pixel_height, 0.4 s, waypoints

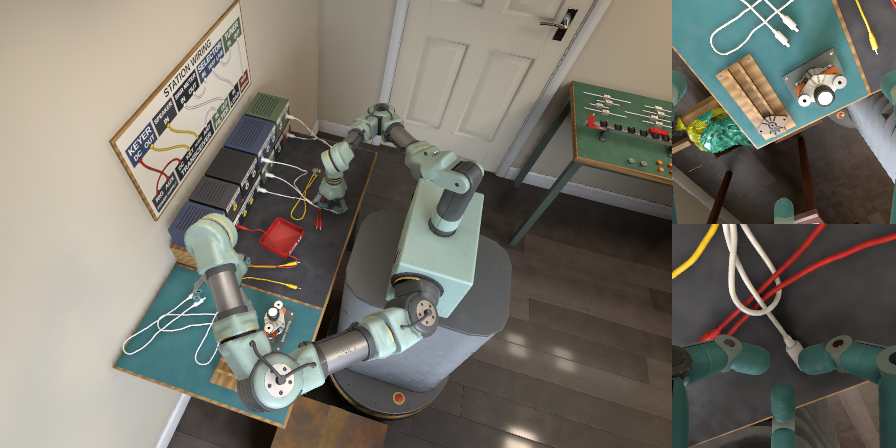R 45 1151 852, 0 100 0, 97 0 25, 23, tips 0 -20 132, 17 10 133, -17 10 132. L -198 880 394, 0 100 0, 29 0 96, 142, tips 0 82 147, 71 -41 147, -71 -41 147. Base. Camera 1190, 4 83 56, 100 -5 0

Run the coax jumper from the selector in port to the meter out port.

R330212000500495500499t500500500i500500499m500500500 L231290310 B500500500
